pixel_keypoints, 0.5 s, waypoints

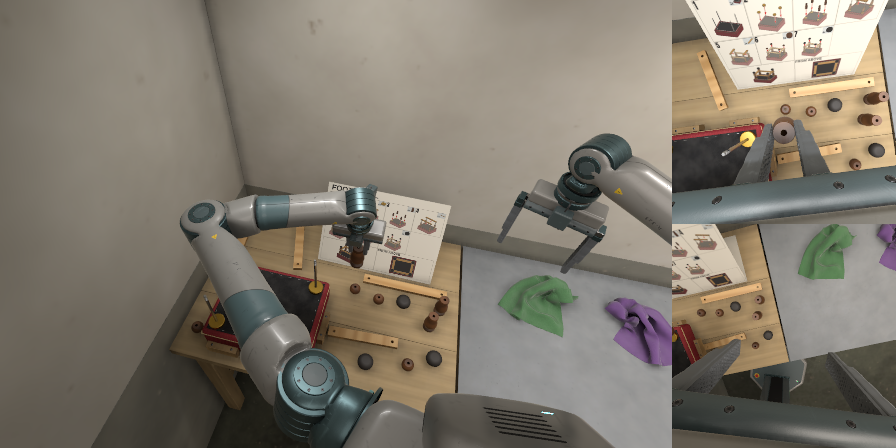R 433 59 828, -3 65 76, 82 45 -35, 128. L 64 70 1079, 4 42 90, 97 19 -13, 31. Base. Camera 1176, 3 -64 -76

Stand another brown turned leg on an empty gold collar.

R721484499 L471512452479541459473538455 B500500500
